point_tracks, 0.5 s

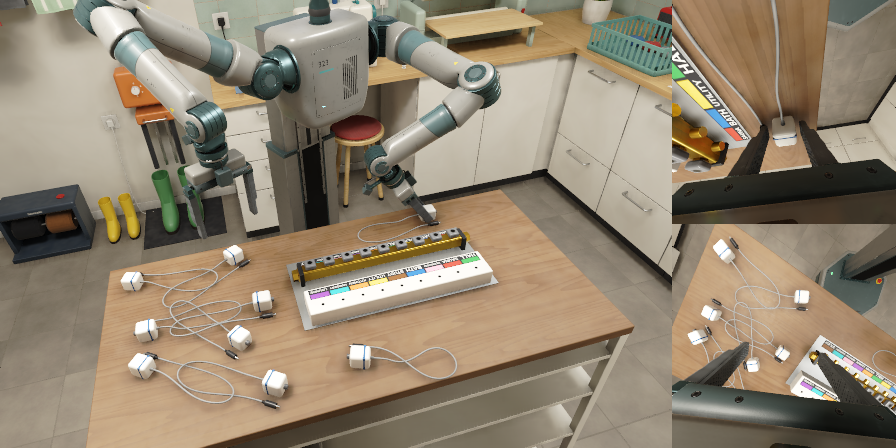R -259 -9 1174, 5 78 62, 77 -42 47, 128. L 275 -38 1519, 60 54 59, -22 -59 78, 57. Base. Camera 949, -5 -79 -62
0: (217.5, 177.5, 1.100)
1: (199.8, 232.6, 1.139)
2: (253.6, 206.8, 1.209)
10: (403.0, 188.5, 1.448)
11: (418.7, 203.9, 1.548)
12: (427.7, 218.0, 1.489)
base: (0.000, 0.000, 0.000)

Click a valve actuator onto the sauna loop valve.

0: (217.4, 177.5, 1.100)
1: (199.7, 232.6, 1.140)
2: (253.5, 206.8, 1.209)
10: (403.3, 188.8, 1.449)
11: (421.2, 207.9, 1.533)
12: (425.5, 214.6, 1.505)
